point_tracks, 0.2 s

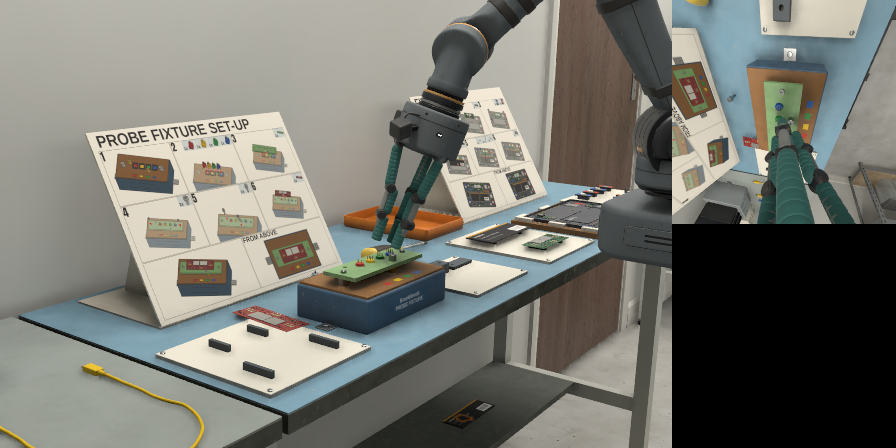R 82 18 1325, -35 92 16, 93 32 19, 22. Base. Camera 429, 1 -97 -23
0: (418.2, 160.3, 1.305)
1: (376.6, 230.4, 1.321)
2: (402.0, 239.0, 1.329)
base: (0.000, 0.000, 0.000)

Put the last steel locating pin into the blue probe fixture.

0: (411.8, 158.9, 1.311)
1: (369.2, 228.6, 1.323)
2: (396.9, 237.1, 1.340)
